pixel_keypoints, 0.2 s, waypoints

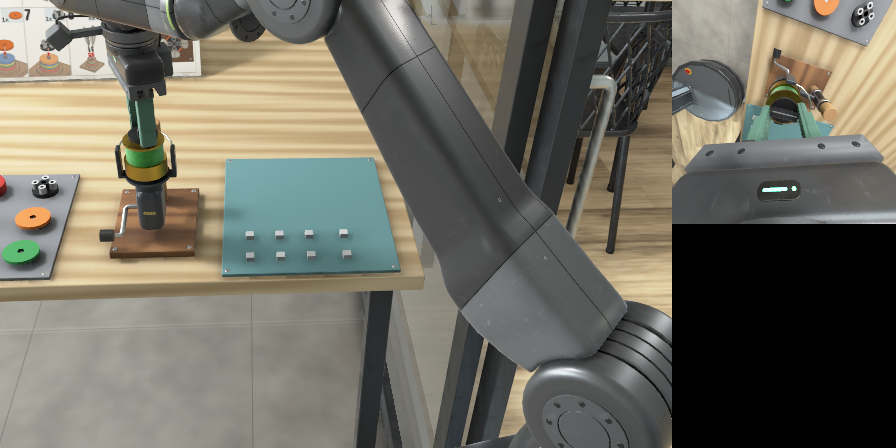R -260 -128 1071, -4 80 60, -45 -55 71, 38. Base. Camera 734, 4 -80 -60

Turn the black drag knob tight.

R297233500303372500312343501 B500500500
